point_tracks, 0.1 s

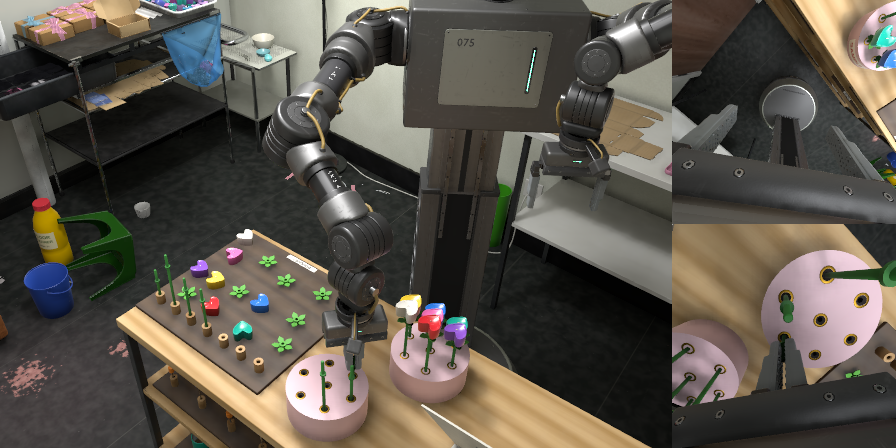R 33 258 1218, -1 80 60, -98 11 -15, 6. L 439 -42 1263, -1 80 60, -100 -5 6, 110. Camera 1043, 0 -80 -60
0: (353.9, 315.0, 1.146)
1: (359.1, 360.0, 1.220)
2: (345.7, 361.9, 1.216)
10: (575.4, 147.3, 1.191)
11: (527.4, 199.6, 1.266)
12: (595.5, 202.7, 1.259)

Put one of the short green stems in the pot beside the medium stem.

0: (354.1, 316.0, 1.146)
1: (363.2, 359.9, 1.222)
2: (341.5, 363.0, 1.215)
10: (575.3, 147.4, 1.191)
11: (527.3, 199.6, 1.266)
12: (595.4, 202.7, 1.259)
